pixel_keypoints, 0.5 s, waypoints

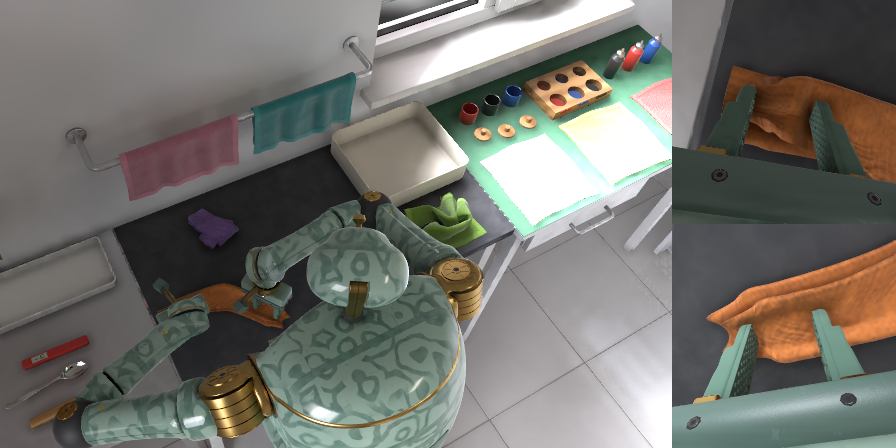R -168 206 1580, -8 57 82, -89 -41 20, 46. L -380 206 1561, -33 4 94, 85 -41 32, 46. Base. Camera 1451, 6 -56 -83

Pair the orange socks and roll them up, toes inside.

R431588498444634498419615499 L347633498355616498328636497 B500500500
